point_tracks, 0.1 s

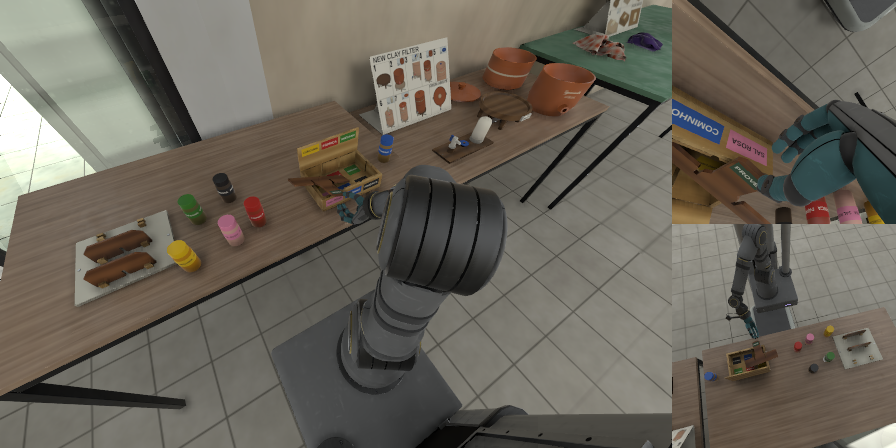R 23 -63 700, -57 -53 62, -21 83 52, 24, tips 12 21 104, 18 58 105, 3 58 105. Base. Camera 595, 0 -60 -80
0: (372.8, 223.4, 0.625)
1: (345.5, 192.7, 0.688)
2: (341.8, 206.9, 0.711)
3: (0.012, 0.021, 0.104)
4: (0.018, 0.058, 0.105)
5: (0.003, 0.058, 0.105)
base: (0.000, 0.000, 0.000)

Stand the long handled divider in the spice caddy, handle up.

0: (370.4, 221.2, 0.632)
1: (343.3, 192.0, 0.696)
2: (340.2, 204.3, 0.716)
3: (0.012, 0.026, 0.104)
4: (0.018, 0.054, 0.105)
5: (0.003, 0.052, 0.105)
